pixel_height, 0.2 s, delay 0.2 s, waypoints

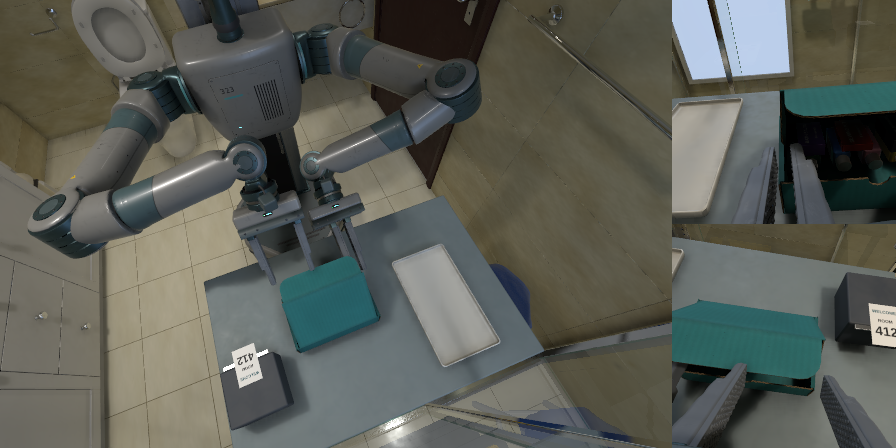R -134 646 231, 20 82 -54, -93 0 -36, 76. L 11 712 261, 35 41 -85, -92 -5 -40, 15. Base. Camera 797, -5 88 47, 100 6 0

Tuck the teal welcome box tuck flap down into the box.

R290270150500500500499 L372255098501501499500 B500500500
